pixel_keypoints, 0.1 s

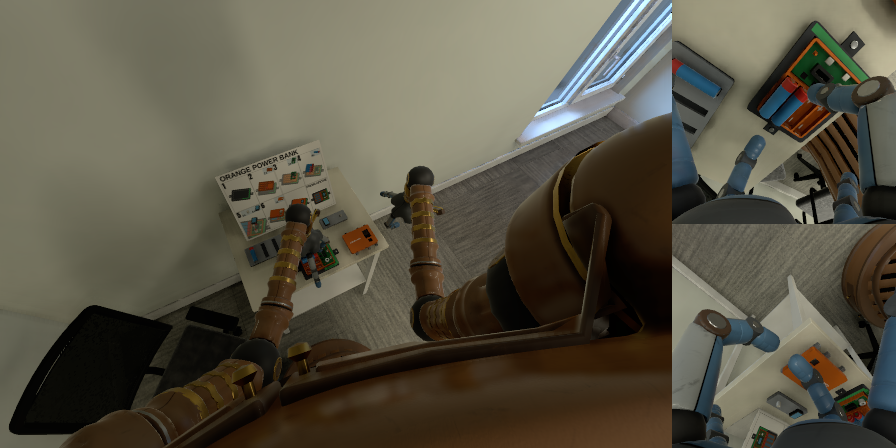R 258 -1 1118, 0 48 88, -89 39 -22, 22, tips 0 -20 162, 143 0 160, 0 21 162, -146 0 158. L -113 114 1102, 0 48 88, 93 -31 17, 79, tips 0 49 179, 142 0 161, 0 -49 179, -136 0 166. Base. Camera 1086, 0 -49 -87

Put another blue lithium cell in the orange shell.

R571474500t500500500i502500498m500499500r500500500 L462514503477534496454536508t500500500i503500497m500500500r496500496 B500500500
